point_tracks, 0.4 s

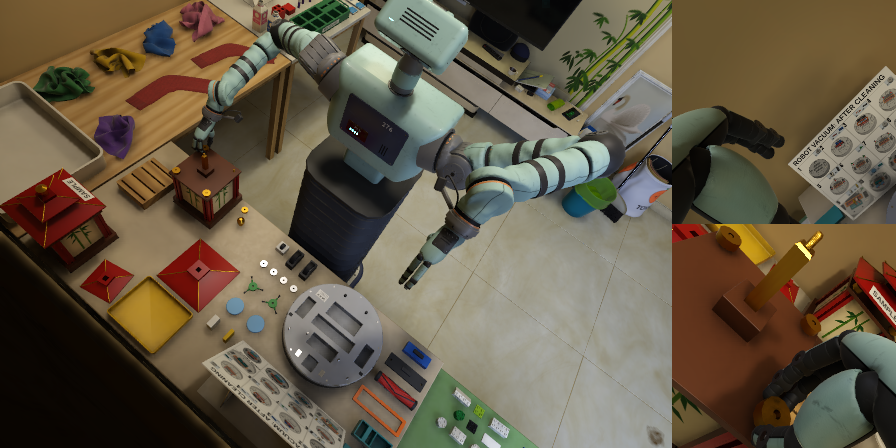R -449 -262 1360, -21 49 85, -59 63 -51, 17, tips 12 23 104, 20 52 105, 5 54 105. L 163 82 797, -22 49 84, 59 -62 52, 81, tips 13 10 103, 18 -89 104, 3 -90 105. Base. Camera 1320, 22 -48 -85
0: (201.4, 122.2, 1.258)
1: (208.3, 143.9, 1.369)
2: (200.0, 149.7, 1.350)
3: (0.012, 0.023, 0.104)
4: (0.020, 0.052, 0.105)
5: (0.005, 0.054, 0.105)
10: (442.9, 236.6, 0.696)
11: (427.5, 247.5, 0.823)
12: (403.4, 281.4, 0.771)
13: (0.013, 0.010, 0.103)
14: (0.018, -0.089, 0.104)
15: (0.003, -0.090, 0.105)
base: (0.000, 0.000, 0.000)

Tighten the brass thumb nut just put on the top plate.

0: (201.3, 121.7, 1.258)
1: (207.1, 146.5, 1.362)
2: (200.2, 146.1, 1.357)
3: (0.014, 0.035, 0.101)
4: (0.019, 0.048, 0.104)
5: (0.005, 0.047, 0.102)
10: (444.0, 236.6, 0.696)
11: (428.4, 247.5, 0.823)
12: (404.4, 281.4, 0.771)
